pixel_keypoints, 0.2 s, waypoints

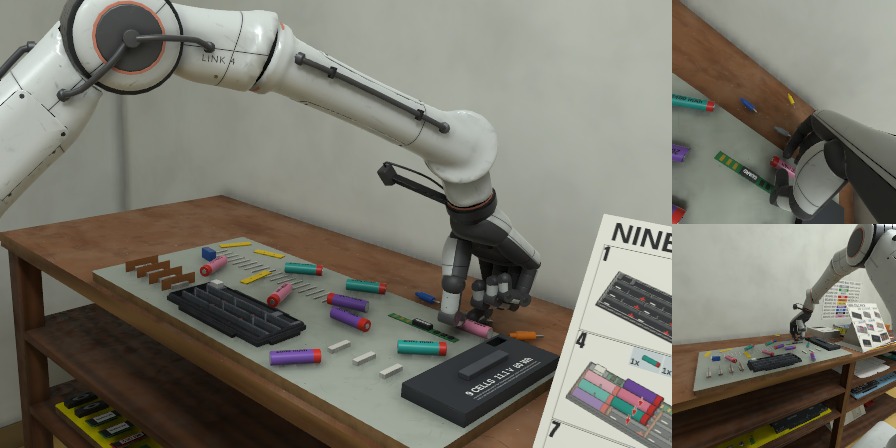R 187 148 1022, -14 98 17, 67 -3 74, 9, tips 24 45 154, 25 89 157, 9 62 104, -14 58 91, -30 56 82. Base. Camera 437, 5 -96 -28

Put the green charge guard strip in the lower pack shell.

R644519497624642498633639495t500501500i500500500m499500501r500500503l500500501
